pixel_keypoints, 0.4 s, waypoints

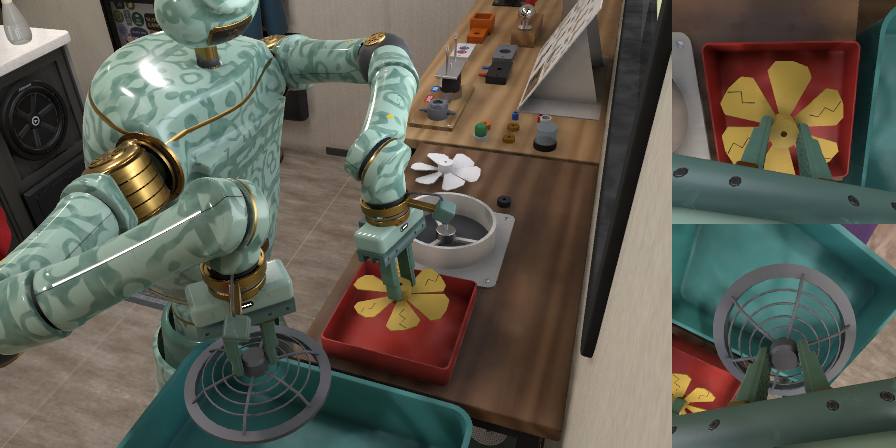R -99 161 749, 7 81 58, -93 27 -26, 31. L 98 91 936, 20 85 48, -60 50 -63, 29. Base. Camera 714, -7 -81 -58

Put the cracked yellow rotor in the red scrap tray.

R401585500425694495409701505 L551495504560602513567591494 B500500500
